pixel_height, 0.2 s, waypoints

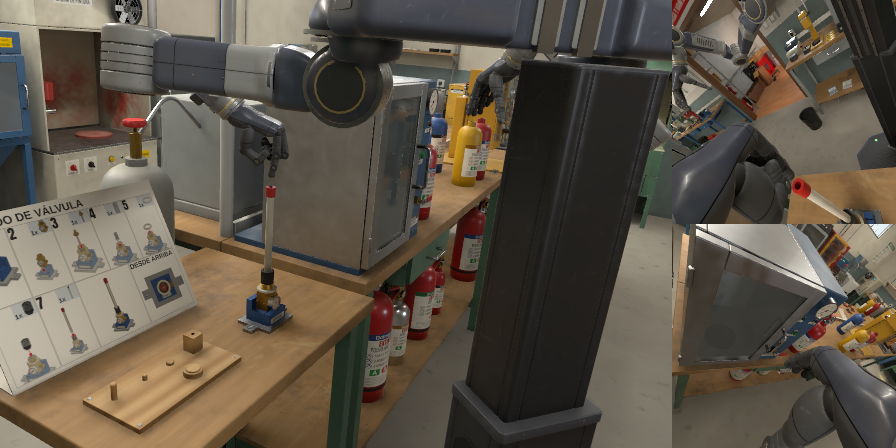R 366 142 1316, 0 100 0, -36 0 93, 96, tips 15 -12 123, 21 106 124, 4 106 125, -13 107 122, -28 104 102. L -111 260 1070, 21 98 -1, -98 21 5, 0, tips 21 -44 81, 17 -48 124, 6 -43 75, -10 -40 66, -22 -38 60. Base. Camera 596, 2 32 95, 100 -8 0

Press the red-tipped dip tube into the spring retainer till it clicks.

R484113454500500500500 L271164351500500500500t500500501i500499500m500500501r500500500l500500500
